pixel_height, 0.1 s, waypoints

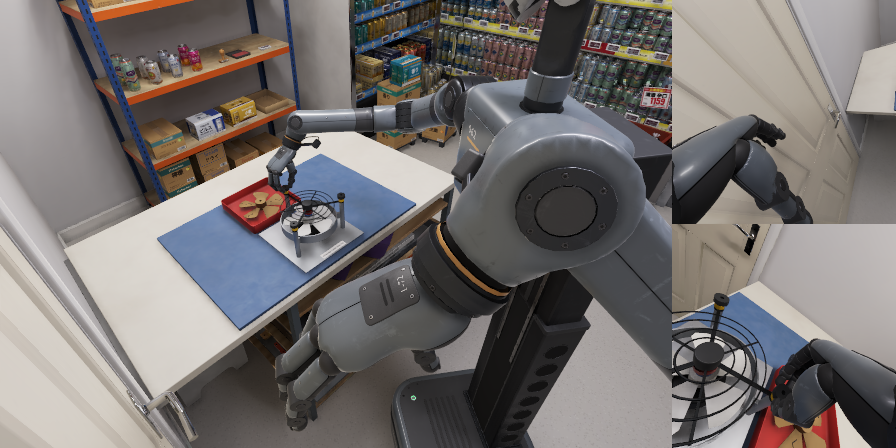R -213 782 1119, 2 100 0, -79 2 -61, 17, tips 16 28 123, 25 61 124, 6 62 124, -13 40 64. L 7 330 188, 0 100 0, 99 0 13, 96, tips 17 13 122, 29 -106 123, 6 -107 125, -18 -107 121. Base. Camera 946, -3 65 76, 100 5 0

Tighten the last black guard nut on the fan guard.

R283186165500552501485t502517495i499490497m500490496r500500497 L361369616 B500500500
